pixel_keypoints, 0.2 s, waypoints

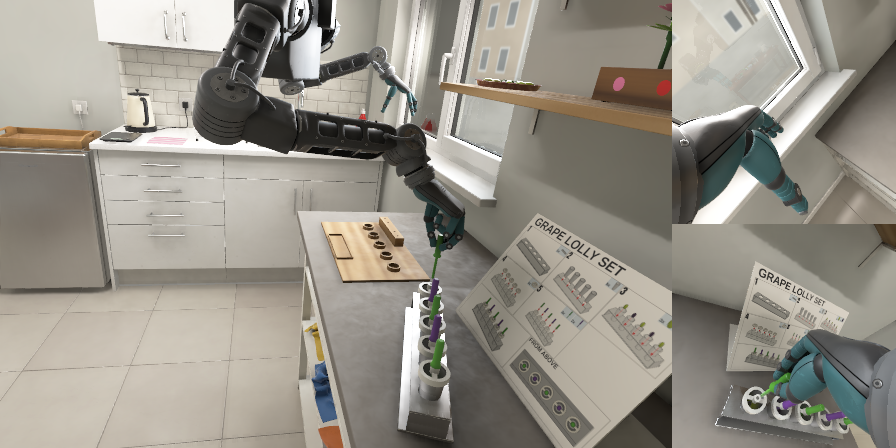R 222 40 875, -8 93 36, 91 22 -36, 4, tips 15 36 124, 24 54 126, 6 55 125, -10 42 56. L 246 -448 1624, -8 92 37, -98 -14 12, 96, tips 15 12 123, 21 -106 124, 4 -106 125, -13 -107 122. Base. Camera 553, 8 -92 -37

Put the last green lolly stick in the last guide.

R610449503596527503604530505t501509498i499495498m500495498r500500500 L565283500 B500500500
